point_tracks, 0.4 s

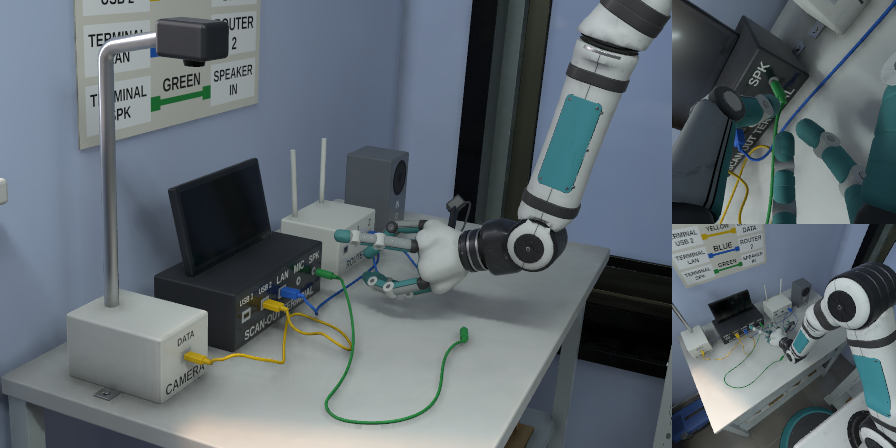R 57 62 1315, -85 16 51, 10 99 -14, 21, tips 0 -19 147, 111 -36 131, 11 15 147, -11 15 147, -113 -37 129. Camera 1376, 5 -95 -30
0: (446.7, 253.7, 1.254)
1: (371.8, 251.1, 1.317)
2: (374.7, 278.7, 1.312)
3: (0.000, -0.019, 0.147)
4: (0.111, -0.036, 0.131)
5: (0.011, 0.015, 0.147)
6: (-0.011, 0.015, 0.147)
7: (-0.113, -0.037, 0.129)

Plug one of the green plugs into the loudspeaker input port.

0: (429.5, 271.3, 1.274)
1: (354.1, 258.9, 1.329)
2: (355.3, 286.6, 1.328)
3: (0.000, -0.018, 0.147)
4: (0.114, -0.037, 0.128)
6: (-0.011, 0.015, 0.146)
7: (-0.113, -0.036, 0.129)
